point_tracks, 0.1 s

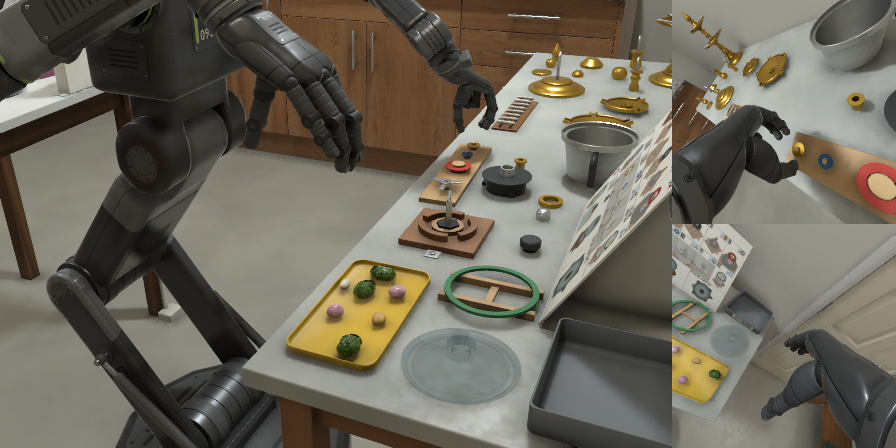R -36 -81 739, 3 89 46, 90 18 -40, 96, tips 15 -12 123, 21 106 124, 4 106 125, -13 107 122, -28 104 102. L 292 -212 1532, 3 89 45, -91 21 -35, 42, tips 15 -18 124, 24 -75 125, 6 -75 125, -10 -41 66, -22 -39 59. Base. Camera 584, -3 -89 -46
0: (293.7, 25.7, 0.685)
1: (251.5, 137.0, 0.762)
2: (351.1, 152.3, 0.716)
3: (0.015, -0.012, 0.123)
4: (0.021, 0.106, 0.124)
5: (0.004, 0.106, 0.125)
6: (-0.013, 0.107, 0.122)
7: (-0.028, 0.104, 0.102)
10: (475.6, 67.6, 1.478)
11: (459.8, 125.8, 1.521)
12: (484.5, 121.1, 1.543)
13: (0.015, -0.018, 0.124)
14: (0.024, -0.075, 0.125)
15: (0.006, -0.075, 0.125)
16: (-0.010, -0.041, 0.066)
17: (-0.022, -0.039, 0.059)
base: (0.000, 0.000, 0.000)

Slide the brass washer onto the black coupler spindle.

0: (293.6, 25.6, 0.685)
1: (251.3, 136.9, 0.762)
2: (351.0, 152.2, 0.716)
10: (475.4, 69.8, 1.480)
11: (459.6, 127.8, 1.523)
12: (484.3, 123.1, 1.545)
13: (0.015, -0.019, 0.124)
17: (-0.021, -0.039, 0.059)
